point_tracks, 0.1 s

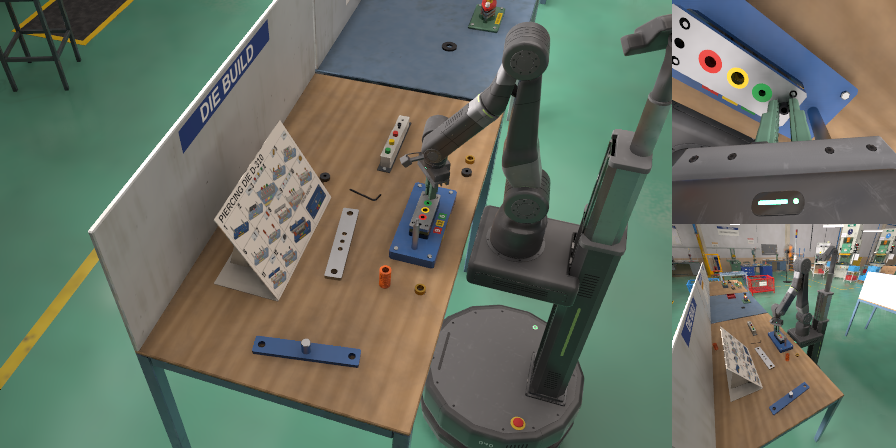R 275 -90 2044, 1 69 72, -35 -67 65, 12. Base. Camera 1493, -2 -70 -72
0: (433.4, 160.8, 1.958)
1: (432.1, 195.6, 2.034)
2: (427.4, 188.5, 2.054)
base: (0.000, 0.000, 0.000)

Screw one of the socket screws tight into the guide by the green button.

0: (433.3, 160.6, 1.957)
1: (430.1, 196.8, 2.029)
2: (429.0, 187.0, 2.058)
